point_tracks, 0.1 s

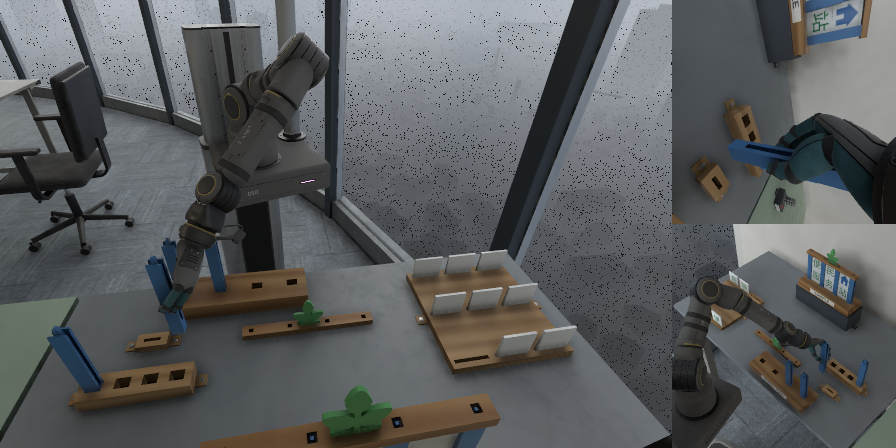R -299 141 639, -59 72 36, 18 56 -81, 13, tips 13 26 105, 18 52 105, 3 51 106. Base. Camera 625, 2 -82 -57
0: (199.8, 255.8, 0.596)
1: (171.5, 294.5, 0.653)
2: (167.7, 308.0, 0.626)
3: (0.013, 0.026, 0.105)
4: (0.018, 0.052, 0.105)
5: (0.003, 0.051, 0.106)
base: (0.000, 0.000, 0.000)

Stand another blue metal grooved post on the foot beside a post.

0: (233.6, 237.1, 0.639)
1: (203.8, 276.9, 0.691)
2: (202.4, 284.0, 0.675)
3: (0.014, 0.040, 0.100)
4: (0.017, 0.043, 0.102)
5: (0.003, 0.046, 0.103)
